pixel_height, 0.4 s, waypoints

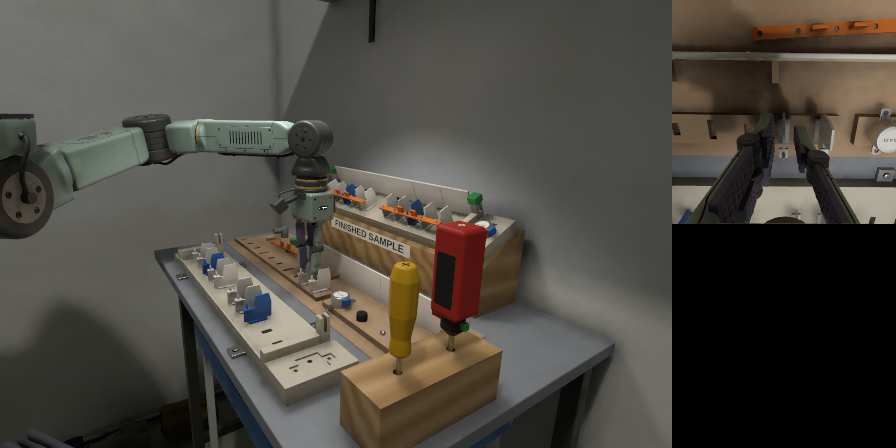R -46 285 767, 0 100 0, 55 0 -83, 20. Base. Camera 339, 0 26 97, 100 -1 0

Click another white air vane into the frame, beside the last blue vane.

R311261054500500500480 B500500500
